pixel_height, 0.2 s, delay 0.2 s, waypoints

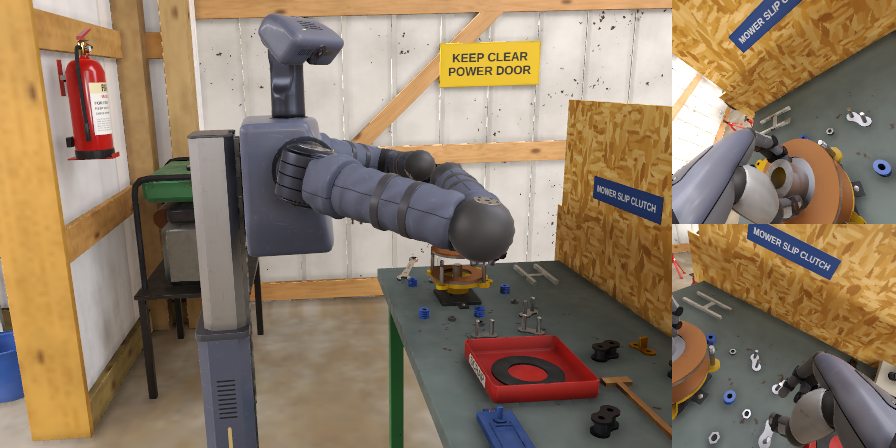R 309 386 1206, -5 97 25, 100 4 7, 10, tips 15 29 125, 16 64 125, 6 44 75, -10 40 66, -21 39 59. L 293 395 1403, -1 100 4, -93 1 -37, 38, tips 15 -21 124, 24 -73 125, 7 -74 126, -10 -43 56, -22 -42 51. Base. Camera 553, -1 24 97, 100 3 0

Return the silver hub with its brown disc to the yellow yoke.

R483259167500501500501t500500500i500500500m500500500r500500500l500500500 L457247137498500499485t503472491i498514497m499515495r500501500l500500500 B500500499
